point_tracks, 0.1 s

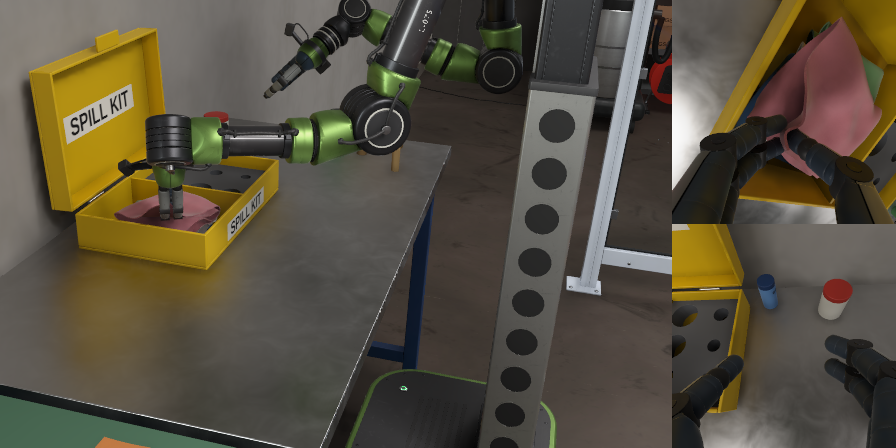R -137 -311 1832, -72 55 42, 19 -42 89, 72, tips 0 -45 146, 12 44 147, -12 44 147. L -303 -26 1480, -11 70 71, -19 -72 67, 0, tips 0 7 146, 12 -6 147, -12 -5 147. Base. Camera 713, 4 -90 -43
0: (312.1, 52.1, 1.782)
1: (269.1, 91.4, 1.791)
2: (279.6, 80.5, 1.873)
3: (0.000, -0.045, 0.146)
4: (0.012, 0.044, 0.147)
5: (-0.012, 0.044, 0.147)
10: (167.8, 159.5, 1.395)
11: (169.6, 204.9, 1.487)
12: (170.2, 212.6, 1.474)
13: (0.000, 0.007, 0.146)
14: (0.012, -0.006, 0.147)
15: (-0.012, -0.005, 0.147)
base: (0.000, 0.000, 0.000)

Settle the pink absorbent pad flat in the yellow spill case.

0: (312.1, 52.1, 1.782)
1: (269.0, 91.5, 1.791)
2: (279.6, 80.5, 1.873)
3: (0.000, -0.046, 0.146)
10: (167.6, 159.7, 1.398)
11: (169.9, 206.0, 1.488)
12: (170.4, 213.5, 1.475)
13: (0.000, -0.006, 0.140)
14: (0.012, 0.004, 0.143)
15: (-0.012, 0.005, 0.142)
